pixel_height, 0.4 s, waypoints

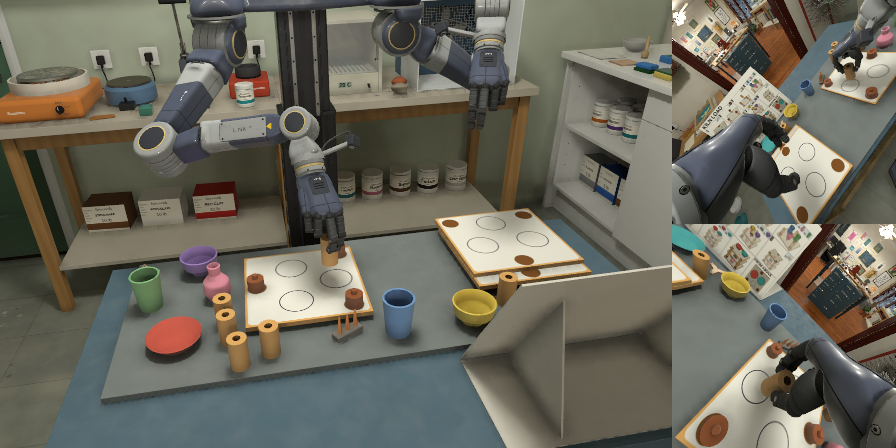R -30 531 892, 0 100 -1, 34 -1 -94, 26, tips 15 24 124, 24 64 125, 7 66 125, -10 42 57, -22 41 51. L 286 348 1077, 0 100 1, 21 -1 98, 49, tips 15 -15 124, 23 -79 125, 7 -79 125, -10 -40 66, -22 -39 59. Base. Camera 649, -2 48 88, 100 3 0

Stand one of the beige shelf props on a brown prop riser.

R335220125501500500485t501513497i499495499m499494498r500501499l501499501 L475118301500500500501t500500500i500500500m500500500r500500500l500501499 B500500500
